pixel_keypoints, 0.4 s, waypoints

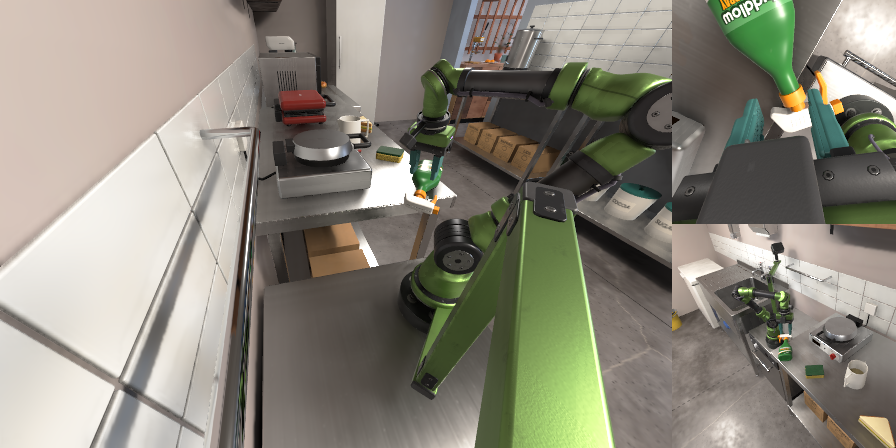R 236 -142 632, 14 64 75, 78 39 -48, 46. Camera 378, 0 -78 -63

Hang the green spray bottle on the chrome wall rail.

R596373500574429496598437512
